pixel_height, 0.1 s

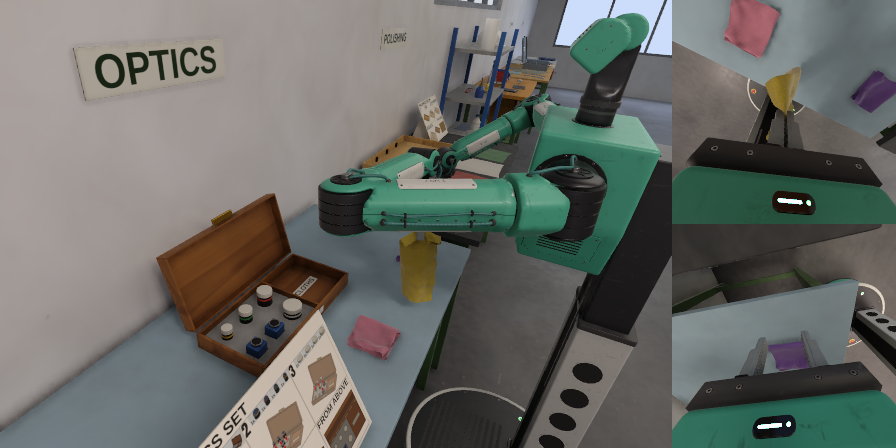R 427 692 1414, -7 99 -12, 89 1 -46, 50. L 268 551 964, 13 99 -7, 19 5 98, 2. Base. Camera 829, 3 48 88, 100 -6 0

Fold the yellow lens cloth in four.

R433209138 L424236275494484498498 B500500500
